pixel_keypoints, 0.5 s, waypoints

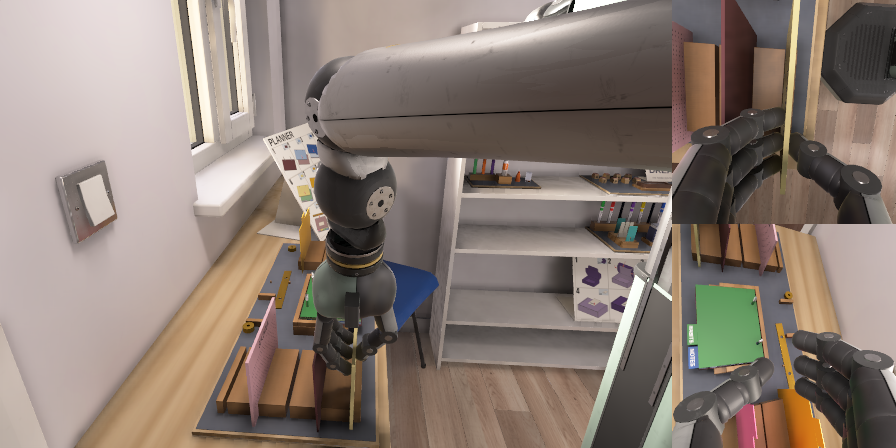R -10 -51 793, -47 85 -23, -87 -49 -1, 16, tips 0 -18 145, 23 16 146, 0 16 147, -23 15 147. L 22 157 512, 2 82 57, 100 4 -8, 0, tips 0 10 145, 23 -7 146, 0 -7 146, -23 -7 147. Base. Camera 455, 0 -92 -38

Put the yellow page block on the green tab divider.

R484345543487421525466418528t500499500i500500500m500501500r500500499 L520476447528580489513579489t500471481i500516492m500515492r500516492 B500500500
